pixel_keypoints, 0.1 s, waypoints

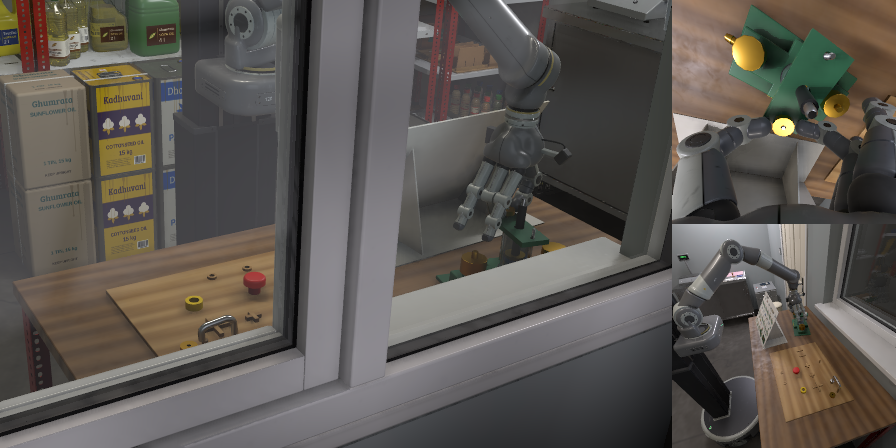R 318 -21 1698, -6 90 42, -68 28 -68, 29, tips 0 -28 157, 30 107 170, 0 25 159, -30 109 170. Base. Camera 1641, 6 -90 -43

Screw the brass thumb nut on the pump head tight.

R678392500672476501666488500t500501500i500516488m500500500r500514490 B500500500
